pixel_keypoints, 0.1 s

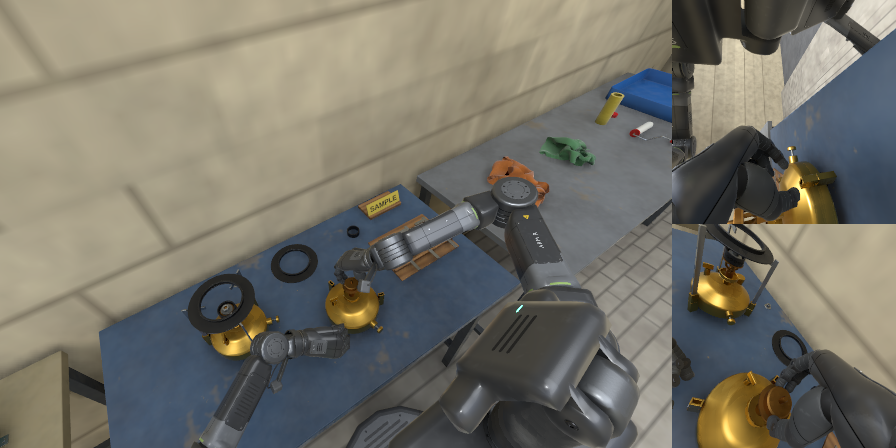R 44 165 891, 5 68 73, -84 -37 40, 36, tips 15 21 124, 24 71 125, 6 74 125, -10 43 56, -22 42 51. L 6 308 864, 31 -2 95, -94 -17 30, 15, tips 15 -26 125, 15 -68 125, 7 -43 74, -10 -40 66, -22 -39 60. Base. Camera 939, -5 -67 -74

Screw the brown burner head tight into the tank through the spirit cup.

R514548499519593499510578501t502511498i499495499m500493498r500499500l500500500 L486692500494662501508669498t499499500i500500500m500500500r500500499l500500500 B500500500
